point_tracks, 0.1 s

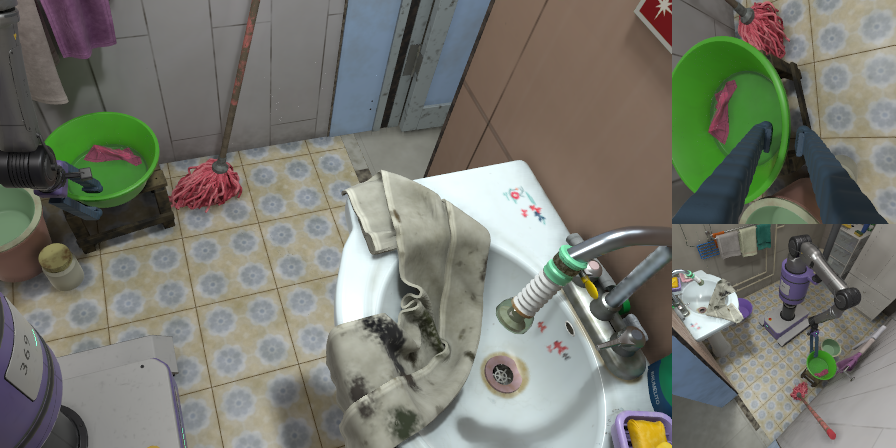R -650 -64 1490, -13 11 99, 2 99 -11, 40. Camera 1580, 10 -54 -83
0: (75.5, 191.2, 1.372)
1: (90.7, 187.8, 1.493)
2: (90.1, 210.1, 1.486)

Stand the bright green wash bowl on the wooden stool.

0: (71.2, 188.8, 1.341)
1: (87.0, 185.5, 1.463)
2: (86.4, 208.3, 1.456)
